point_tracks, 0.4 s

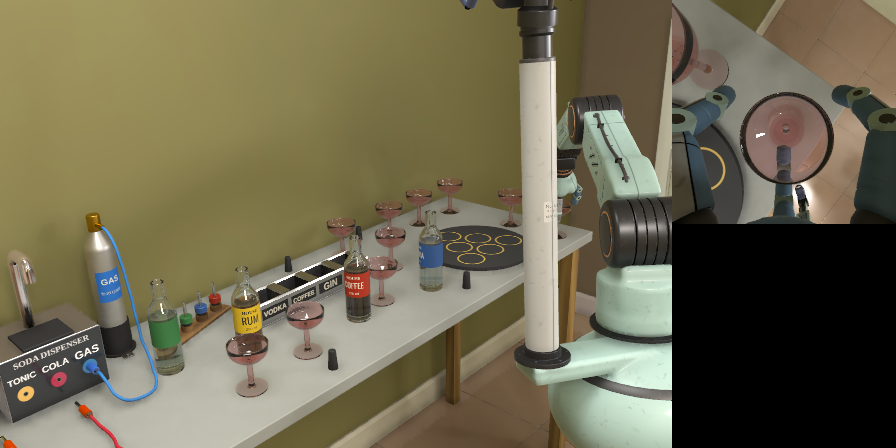R 636 -46 1988, 14 67 73, 77 39 -51, 94, tips 0 -62 147, 53 30 147, -36 21 146. Base. Camera 776, -6 -93 -35
0: (558.8, 177.6, 1.900)
1: (536.7, 199.8, 2.016)
2: (573.4, 214.9, 1.959)
3: (0.000, -0.062, 0.147)
4: (0.053, 0.030, 0.147)
5: (-0.036, 0.021, 0.146)
base: (0.000, 0.000, 0.000)

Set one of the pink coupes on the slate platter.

0: (560.2, 178.6, 1.885)
1: (537.8, 200.9, 2.002)
2: (574.8, 216.2, 1.944)
3: (0.000, -0.062, 0.146)
4: (0.054, 0.031, 0.147)
